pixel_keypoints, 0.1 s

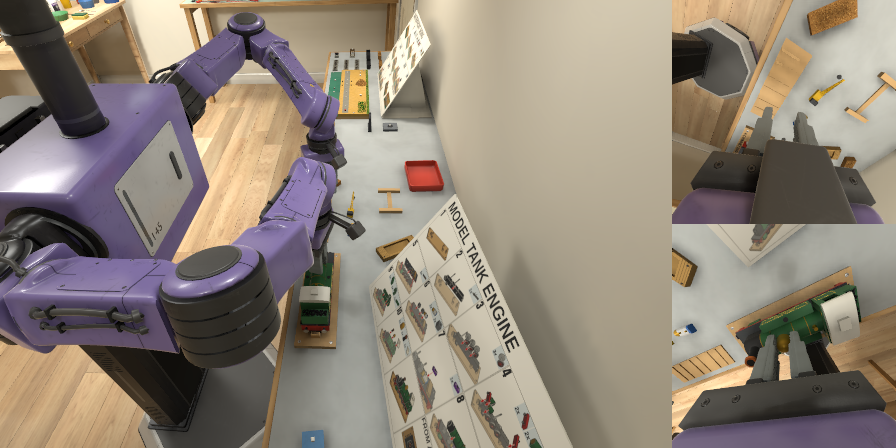R -38 82 787, 3 73 68, -29 66 -69, 19. L -28 -90 950, 3 73 69, 96 -22 19, 33. Base. Camera 701, -3 -72 -69

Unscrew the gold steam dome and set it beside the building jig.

R476494500479552492482562509 L485385500 B500500500
